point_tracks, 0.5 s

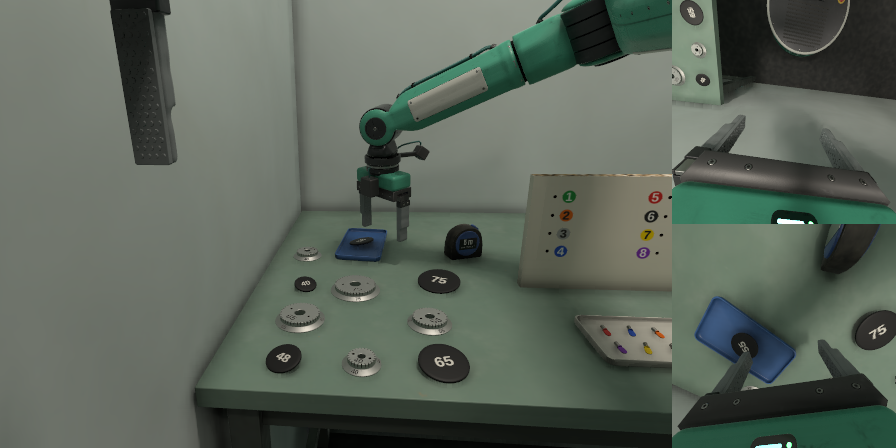R 98 7 888, 5 93 37, 58 27 -77, 97. L -106 -25 172, 2 95 31, -16 31 -94, 110. Camera 352, -2 -95 -31
0: (381.7, 169.6, 0.844)
1: (364.5, 218.9, 0.933)
2: (402.6, 234.6, 0.844)
10: (-11.7, -221.6, 0.135)
11: (-115.6, 203.3, 0.111)
12: (157.5, 139.1, 0.233)

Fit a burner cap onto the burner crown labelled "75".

0: (420.7, 182.3, 0.745)
1: (392.6, 237.5, 0.827)
2: (451.6, 250.3, 0.763)
10: (-13.2, -219.9, 0.135)
11: (-116.9, 204.6, 0.112)
12: (156.4, 139.6, 0.234)
